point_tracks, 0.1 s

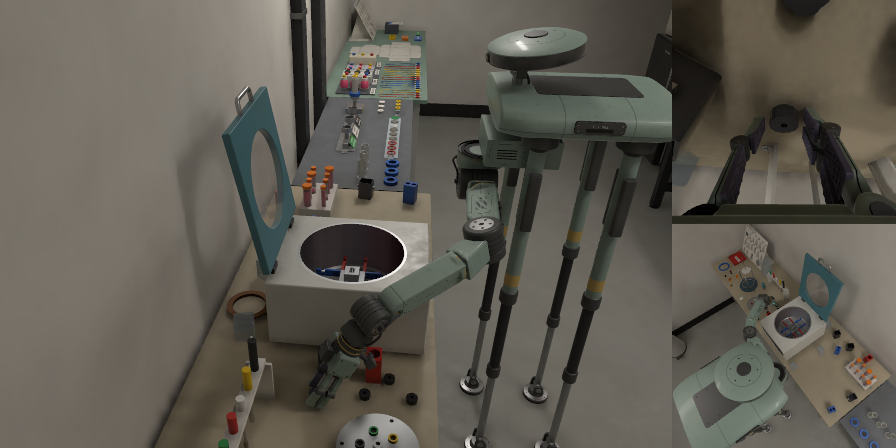R -46 388 1306, -49 78 40, 13 51 -85, 49. Base. Camera 1036, 0 -86 -52
0: (340.9, 354.6, 1.259)
1: (314.0, 378.8, 1.335)
2: (317.0, 401.4, 1.277)
base: (0.000, 0.000, 0.000)

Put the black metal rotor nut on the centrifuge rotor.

0: (341.1, 354.7, 1.258)
1: (314.8, 383.2, 1.324)
2: (316.6, 396.9, 1.288)
